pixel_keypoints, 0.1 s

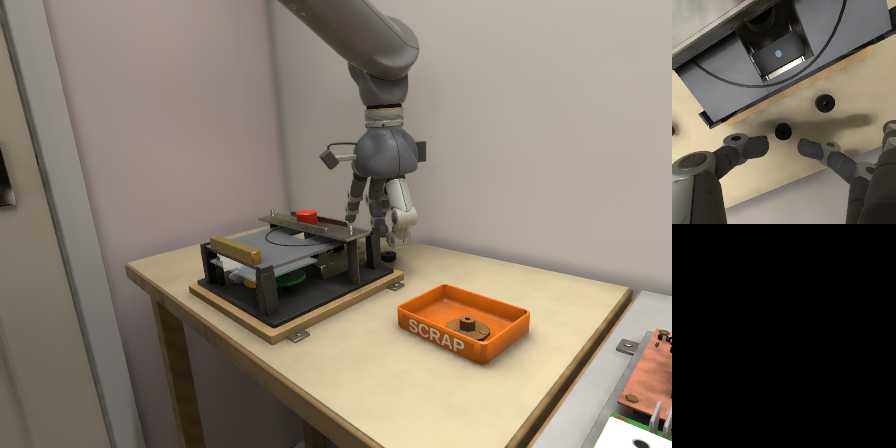R 85 24 642, 7 96 27, -22 -25 94, 34, tips 0 -30 158, 30 124 158, 0 27 159, -30 125 157. Camera 1028, -7 -97 -25

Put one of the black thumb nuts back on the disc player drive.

R548423506556538510545525502t500501499i500499501m500497498r500499500
